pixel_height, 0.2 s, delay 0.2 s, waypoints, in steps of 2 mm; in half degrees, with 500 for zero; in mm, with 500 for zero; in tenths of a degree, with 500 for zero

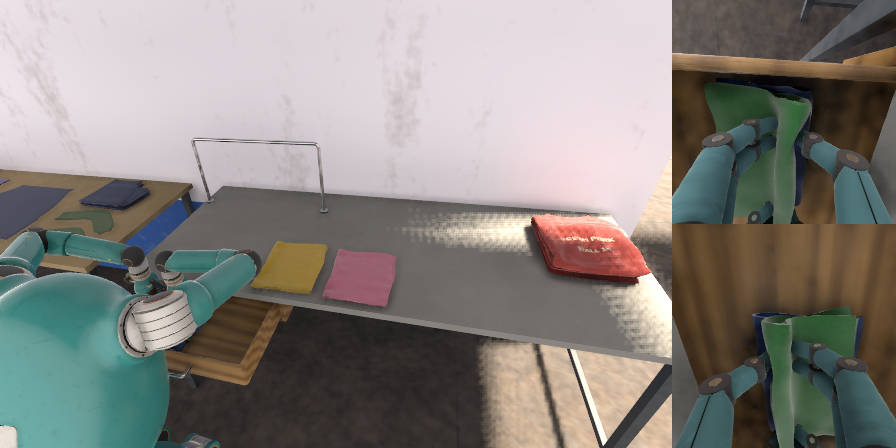R -594 938 893, 0 100 2, -24 2 -97, 16, tips 0 -17 145, 12 16 146, -12 16 147. L -723 937 926, -1 100 2, 25 -2 97, 14, tips 0 17 146, 12 -15 146, -12 -15 147. Base. Camera 1683, -3 55 83, 100 6 0

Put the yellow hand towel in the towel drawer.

R188308373509500498516t500491500i500509500m500508500 L157303373509500498516t500509500i500490500m500490500 B500499500
